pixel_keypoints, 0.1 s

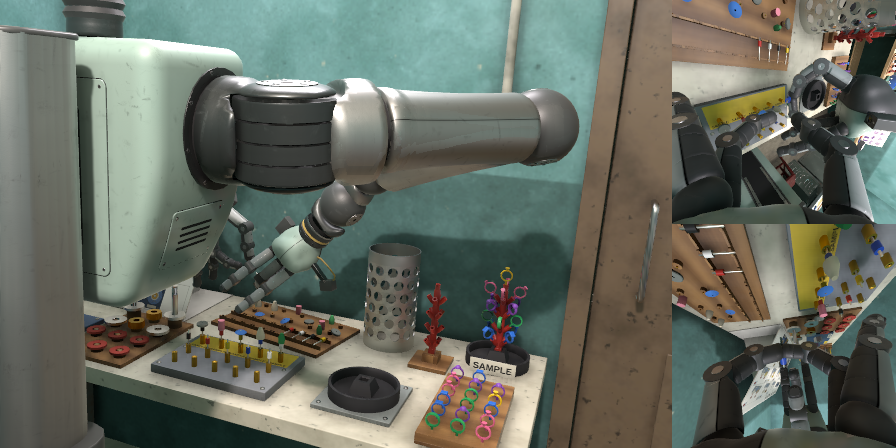R -131 113 1167, -61 63 48, -50 15 -85, 0, tips 0 -9 128, 23 91 138, 0 4 130, -23 91 138. L -173 62 1171, 56 83 -6, 71 -51 -50, 16, tips 0 17 145, 23 -101 130, 0 -16 146, -23 -103 129. Base. Camera 500, 5 -97 -22

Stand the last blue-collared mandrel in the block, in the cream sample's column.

R470536502429592496424596495t500503498i500504497m500496498 L375476498415551499405563497t500500500i500498499m500500500r500499499 B500500500
